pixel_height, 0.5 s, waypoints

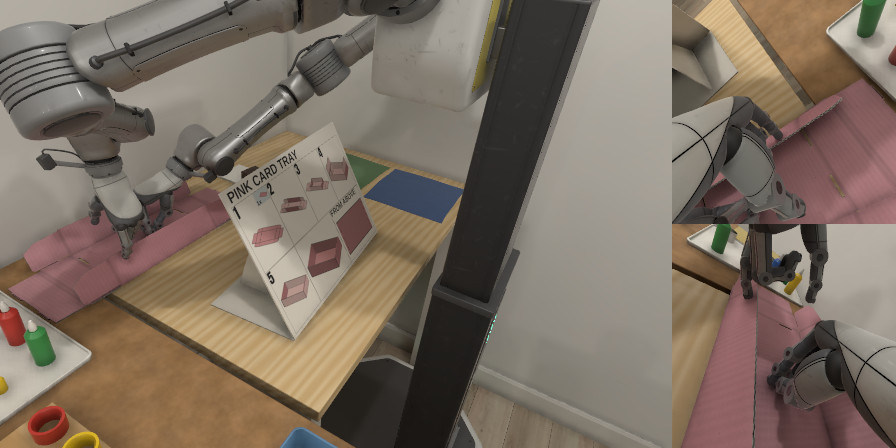R -388 613 876, -12 99 -9, -80 -15 -58, 0, tips 19 52 130, 29 52 135, 6 50 133, -11 55 131. L -426 552 756, -41 88 23, -77 -47 44, 57, tips 10 -1 134, 16 -100 135, 7 -47 80, -11 -44 71. Base. Camera 630, 4 54 84, 100 -7 0

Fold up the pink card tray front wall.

R154232010501500499500t503516493i492487495m499497499r500501500 L108236078500500500496t500500500i500508501m500500500r500500500 B500500500
